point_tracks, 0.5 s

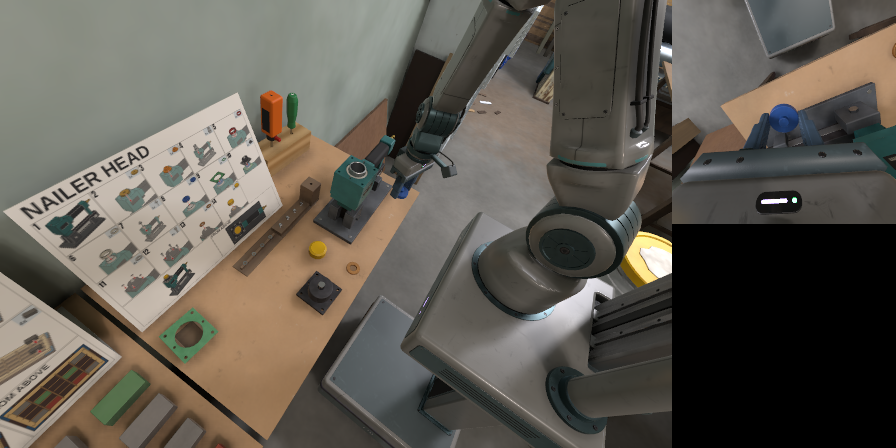R 174 -91 802, -16 59 79, -76 43 -48, 40. Base. Camera 650, 16 -59 -79
0: (417.5, 154.1, 0.707)
1: (407.6, 184.5, 0.817)
2: (392.7, 193.1, 0.788)
base: (0.000, 0.000, 0.000)

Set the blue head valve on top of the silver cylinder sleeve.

0: (425.8, 111.0, 0.605)
1: (414.4, 153.8, 0.711)
2: (396.0, 159.2, 0.689)
